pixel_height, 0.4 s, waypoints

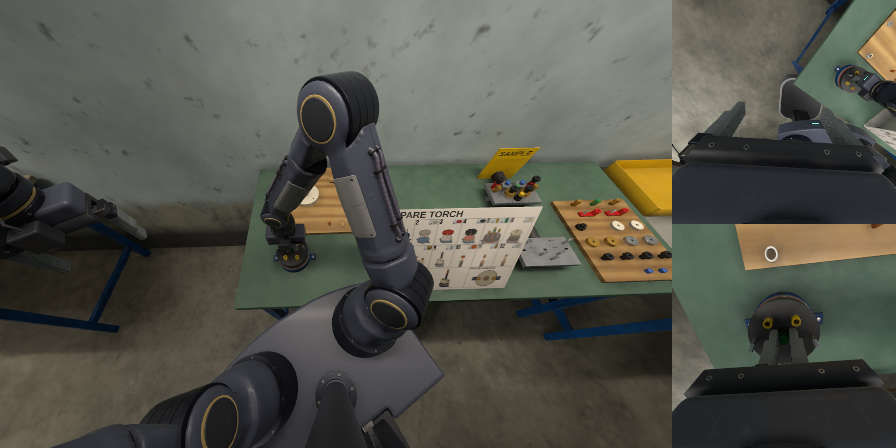R -148 687 320, 0 100 0, 100 0 3, 15. L -408 356 165, 0 100 0, 85 0 52, 110. Base. Head -32 59. Camera 765, 0 86 52, 100 0 0

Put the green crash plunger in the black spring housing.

R290247078500500500515 L100247409500500500500 B500500500 E500500
